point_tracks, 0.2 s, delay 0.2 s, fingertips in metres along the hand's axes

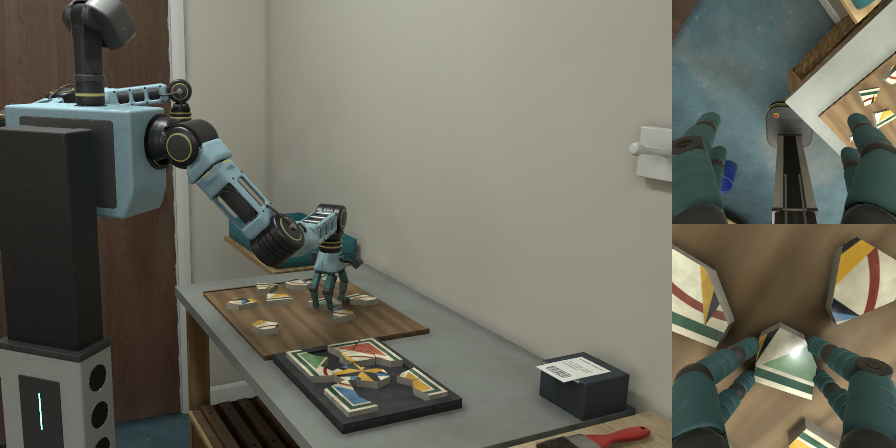R -17 198 1912, -2 98 22, -46 18 -87, 41, tips 19 -29 130, 19 28 130, -19 36 131, -19 -36 131. L -437 -154 2090, -2 98 22, 94 9 -32, 112, tips 19 66 131, 19 -66 131, -19 -66 131, -19 66 131. Base. Camera 636, 2 -98 -22
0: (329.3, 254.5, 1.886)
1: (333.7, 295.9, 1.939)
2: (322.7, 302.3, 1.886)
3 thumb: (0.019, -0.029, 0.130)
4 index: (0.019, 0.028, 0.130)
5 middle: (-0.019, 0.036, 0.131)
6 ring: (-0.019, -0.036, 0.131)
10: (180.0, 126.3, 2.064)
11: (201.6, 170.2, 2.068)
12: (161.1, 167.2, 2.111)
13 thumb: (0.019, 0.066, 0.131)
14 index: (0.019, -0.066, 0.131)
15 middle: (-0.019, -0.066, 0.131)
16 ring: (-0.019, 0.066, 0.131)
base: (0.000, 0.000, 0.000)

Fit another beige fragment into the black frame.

0: (329.2, 247.1, 1.877)
1: (332.4, 289.6, 1.924)
2: (324.1, 294.3, 1.884)
3 thumb: (0.019, -0.025, 0.129)
4 index: (0.019, 0.019, 0.128)
5 middle: (-0.019, 0.018, 0.128)
6 ring: (-0.019, -0.018, 0.128)
10: (179.9, 126.2, 2.064)
11: (201.5, 170.2, 2.068)
12: (161.1, 167.2, 2.111)
